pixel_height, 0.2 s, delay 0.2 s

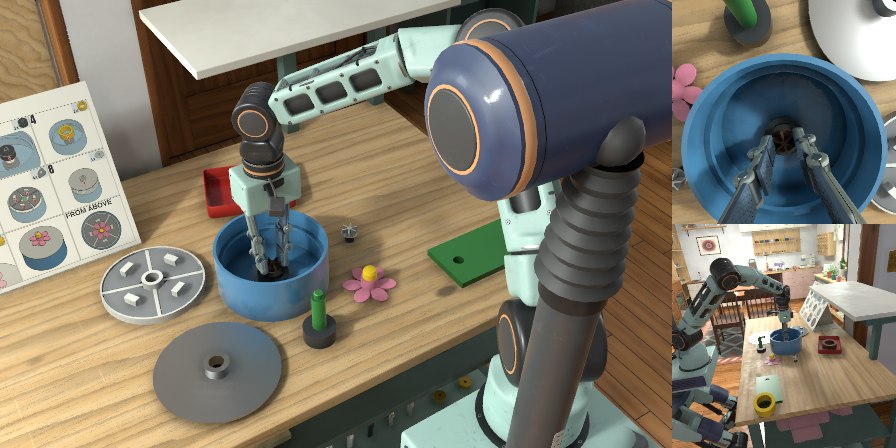R -118 875 954, 0 100 -2, -85 -1 -53, 26. Camera 932, -1 64 76, 100 1 0

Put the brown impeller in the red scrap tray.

R268225122500500500475
